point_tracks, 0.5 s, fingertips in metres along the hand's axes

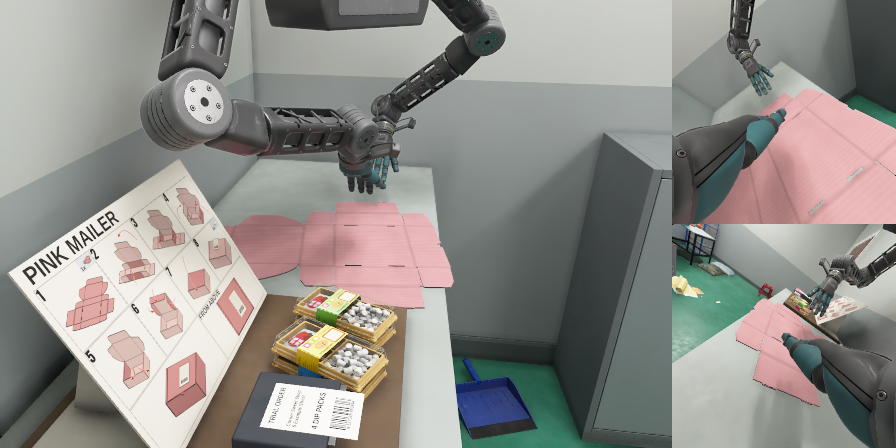R 137 -128 1542, -4 96 28, -20 26 -94, 28, tips 55 104 74, 26 141 100, 5 153 102, -18 145 97. L 57 -28 1158, -2 94 33, -13 33 -94, 29, tips 55 -104 74, 26 -141 100, 5 -153 101, -18 -145 98. Base. Camera 1358, 1 -92 -40
0: (384.7, 138.1, 1.509)
1: (382.9, 177.9, 1.565)
2: (381.0, 180.9, 1.519)
3 thumb: (0.055, 0.104, 0.074)
4 index: (0.026, 0.141, 0.100)
5 middle: (0.005, 0.153, 0.102)
6 ring: (-0.018, 0.145, 0.097)
10: (363.0, 156.5, 1.118)
11: (359.8, 213.7, 1.135)
12: (361.7, 207.0, 1.180)
13 thumb: (0.055, -0.104, 0.074)
14 index: (0.026, -0.141, 0.100)
15 middle: (0.005, -0.153, 0.101)
16 ring: (-0.018, -0.145, 0.098)
base: (0.000, 0.000, 0.000)

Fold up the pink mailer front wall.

0: (383.6, 156.1, 1.530)
1: (381.6, 194.7, 1.586)
2: (379.7, 198.2, 1.540)
3 thumb: (0.056, 0.104, 0.074)
4 index: (0.027, 0.143, 0.098)
6 ring: (-0.018, 0.145, 0.098)
10: (361.9, 194.4, 1.152)
11: (359.2, 249.4, 1.170)
12: (360.9, 241.4, 1.215)
13 thumb: (0.056, -0.104, 0.074)
14 index: (0.027, -0.143, 0.098)
